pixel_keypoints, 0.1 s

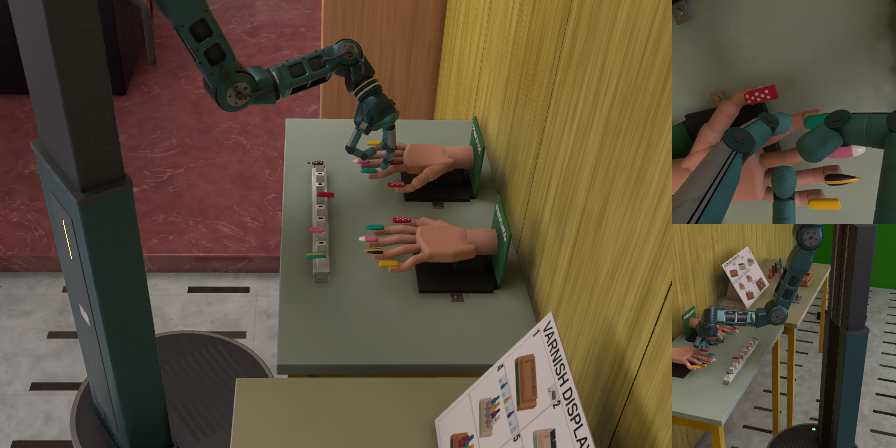R 104 -136 1844, 15 87 47, -68 -25 69, 11, tips 0 -1 154, 17 10 113, -17 10 113. Base. Camera 1151, 3 -78 -63

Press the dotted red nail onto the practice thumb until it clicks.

R552341496563419497555416495t500501499i500500501m500500500 B500500500
